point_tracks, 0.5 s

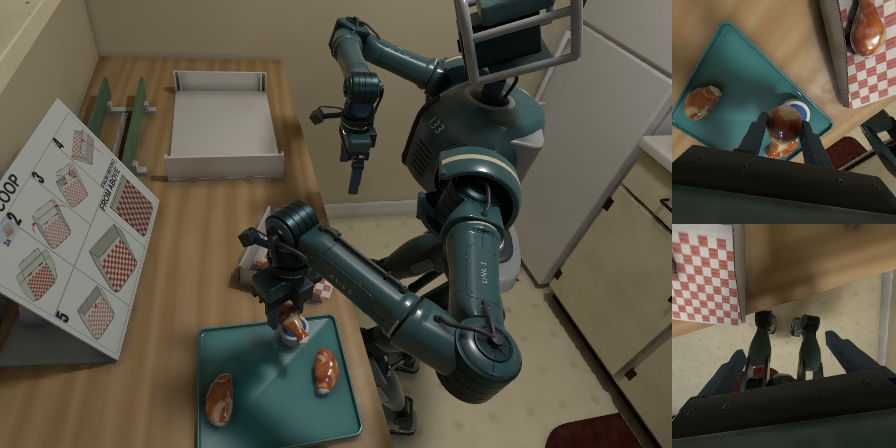R 30 -119 1019, -11 72 69, -15 -70 70, 110. L -88 156 772, -12 73 67, 73 -39 56, 44. Base. Camera 737, 12 -72 -68
0: (355.0, 126.0, 0.936)
1: (352.9, 189.5, 0.974)
2: (343.2, 154.6, 1.065)
10: (288.2, 266.9, 0.692)
11: (299.0, 303.9, 0.790)
12: (269.7, 322.2, 0.754)
base: (0.000, 0.000, 0.000)

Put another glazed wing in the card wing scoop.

0: (355.0, 126.0, 0.937)
1: (352.8, 189.5, 0.974)
2: (343.2, 154.7, 1.065)
10: (317.8, 212.3, 0.796)
11: (327.6, 259.4, 0.878)
12: (296.8, 255.7, 0.875)
